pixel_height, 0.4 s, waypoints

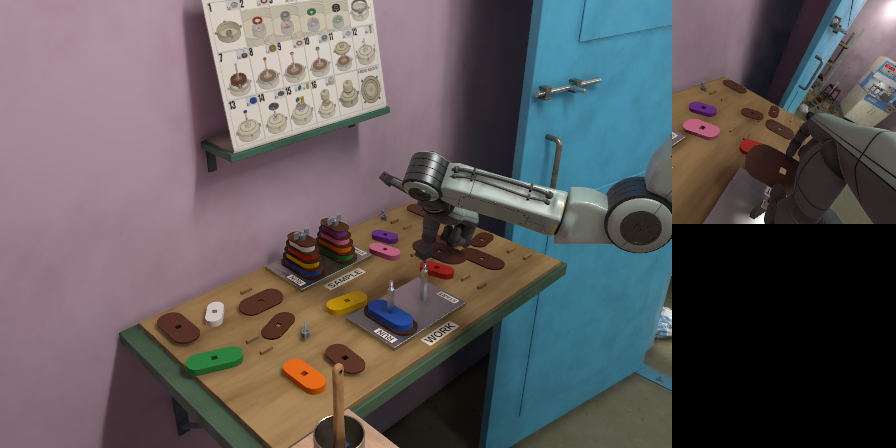R 203 650 1118, -11 99 12, 75 0 67, 31, tips 22 22 132, 22 91 132, 8 54 76, -14 52 68. Base. Camera 777, -1 46 89, 100 2 0

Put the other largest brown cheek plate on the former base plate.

R424256129499500500485t501515496i502486495m500500500r500500500
